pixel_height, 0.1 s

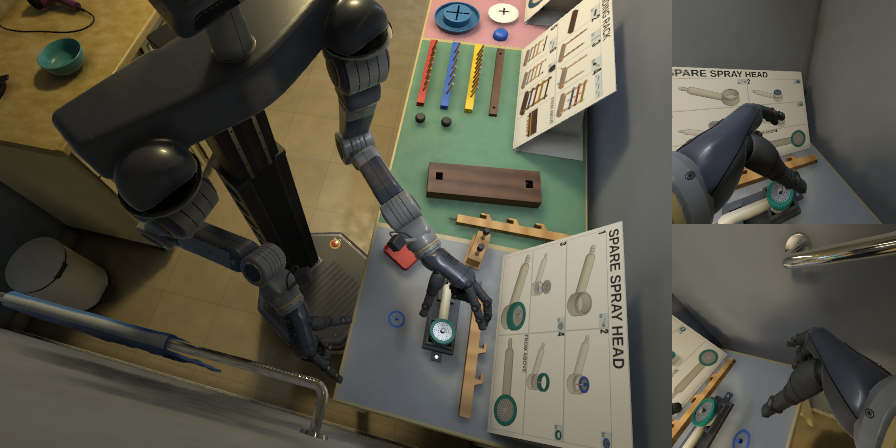R -54 849 144, 75 65 -13, -18 0 -98, 72, tips 15 -12 123, 16 105 124, 6 44 74, -10 40 66, -22 39 60. L 170 826 199, -1 64 -77, -90 33 28, 96, tips 15 12 123, 24 -105 124, 6 -106 125, -10 -41 66, -22 -39 60. Base. Camera 1009, -7 89 45, 100 8 0

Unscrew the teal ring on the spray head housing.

R341346160500501500486t500511501i500490501m500499500r500500500l501500501 L451317176502517492487t500489501i500514501m500511500r500500500l500500500 B500500500
